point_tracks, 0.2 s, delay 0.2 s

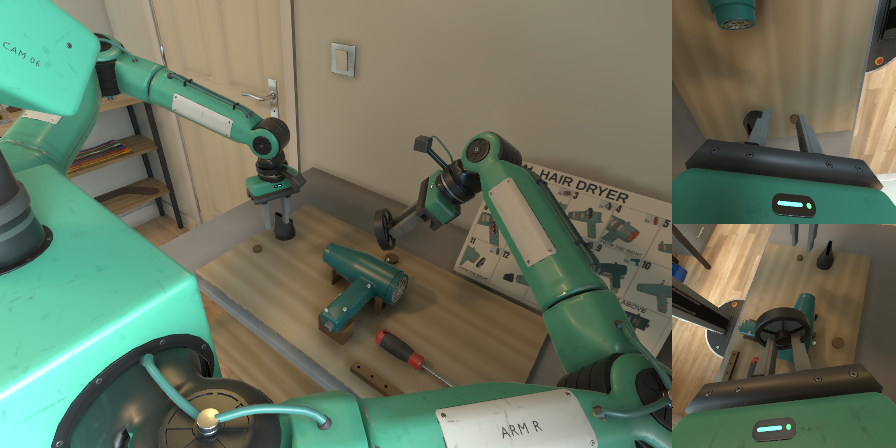R 118 5 729, -62 52 58, 27 -56 78, 22. L -143 -9 912, -2 82 58, -83 30 -46, 38. Base. Camera 651, 2 -81 -58
0: (446.5, 190.0, 0.658)
1: (395.2, 232.1, 0.712)
2: (398.2, 219.6, 0.745)
10: (271.7, 174.9, 0.843)
11: (264.3, 223.1, 0.899)
12: (286.2, 215.9, 0.925)
base: (0.000, 0.000, 0.000)

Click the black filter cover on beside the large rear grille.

0: (482.2, 256.1, 0.666)
1: (419.9, 269.8, 0.735)
2: (425.8, 260.4, 0.758)
10: (311.7, 193.0, 0.841)
11: (303.9, 241.7, 0.892)
12: (320.9, 230.9, 0.928)
